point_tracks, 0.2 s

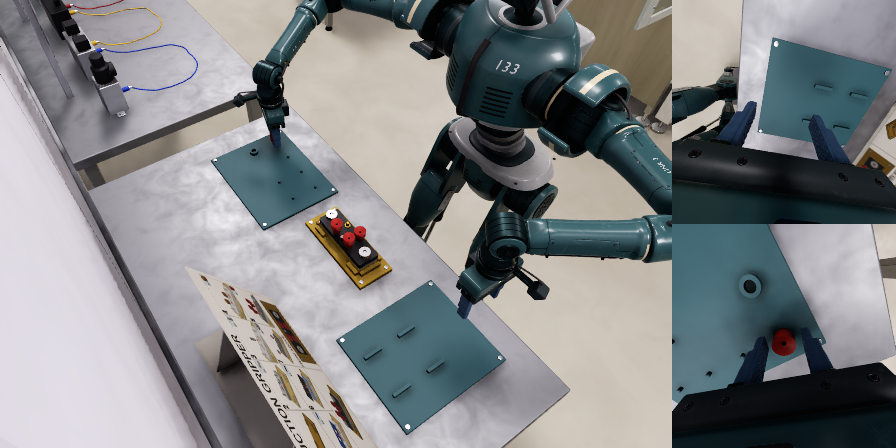R -174 -249 1478, 0 62 78, -29 -75 59, 43. L 273 148 992, 0 62 78, -82 44 -35, 69. Base. Camera 1035, 0 -62 -78
0: (269.9, 101.9, 1.384)
1: (276.5, 143.0, 1.459)
2: (271.6, 128.6, 1.496)
10: (492.2, 265.3, 0.898)
11: (460.4, 312.0, 0.977)
12: (494.2, 289.0, 1.008)
base: (0.000, 0.000, 0.000)

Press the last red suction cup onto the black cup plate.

0: (269.9, 101.8, 1.383)
1: (275.4, 139.7, 1.467)
2: (272.6, 131.7, 1.488)
